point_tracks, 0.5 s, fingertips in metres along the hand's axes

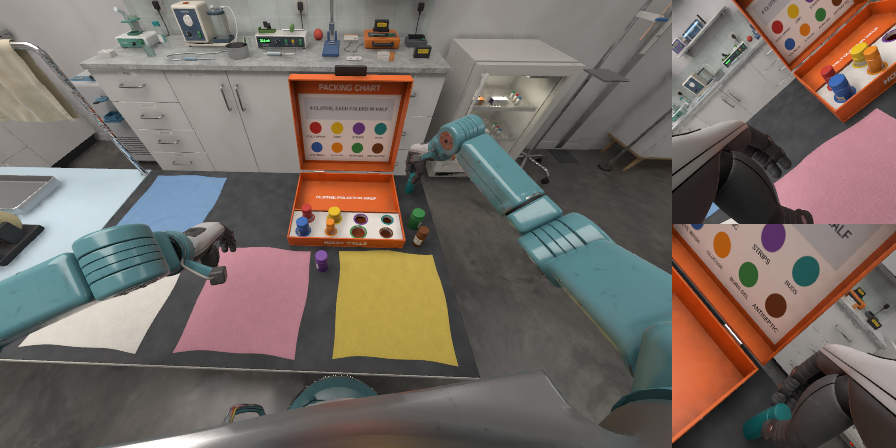R 236 -149 695, 0 62 79, -13 -78 61, 16, tips 15 29 124, 21 59 125, 4 61 125. L -233 77 473, 0 61 79, 7 79 -61, 50, tips 15 -14 124, 21 -79 125, 4 -79 125. Base. Head -8 52. Camera 523, 0 -62 -79
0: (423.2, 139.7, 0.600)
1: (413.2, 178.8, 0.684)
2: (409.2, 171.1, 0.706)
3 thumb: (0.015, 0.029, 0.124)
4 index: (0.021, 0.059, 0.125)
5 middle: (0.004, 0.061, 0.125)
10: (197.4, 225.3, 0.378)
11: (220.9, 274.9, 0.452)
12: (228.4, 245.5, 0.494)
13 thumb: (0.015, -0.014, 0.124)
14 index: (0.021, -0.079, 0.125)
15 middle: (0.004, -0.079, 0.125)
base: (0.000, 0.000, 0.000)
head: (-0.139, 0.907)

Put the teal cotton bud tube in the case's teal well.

0: (424.7, 135.1, 0.590)
1: (413.5, 173.6, 0.678)
2: (411.1, 169.3, 0.690)
3 thumb: (0.016, 0.039, 0.121)
4 index: (0.021, 0.052, 0.123)
5 middle: (0.004, 0.056, 0.124)
13 thumb: (0.015, -0.015, 0.124)
